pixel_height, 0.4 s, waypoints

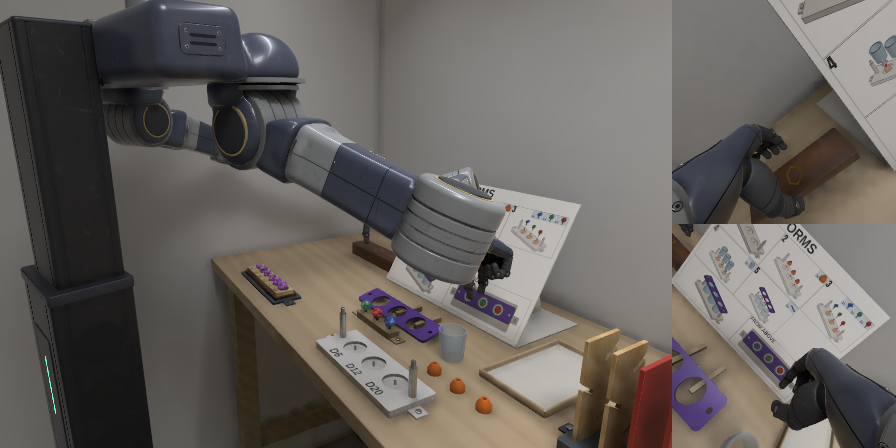R 264 356 840, 0 100 0, 73 0 68, 9, tips 15 30 124, 15 64 126, 6 43 74, -10 40 66, -22 39 60. L 123 392 1313, -1 100 -1, -90 -1 -43, 70, tips 15 -4 124, 21 -89 126, 4 -89 125, -13 -90 122, -28 -91 109. Base. Camera 469, 0 26 97, 100 1 0

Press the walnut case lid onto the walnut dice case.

R476289113500500500501t500500500i500500500m500500500r500500500l500500500 L379237073501500499501t500500500i500500500m500500500r500500500l500500500 B500500500
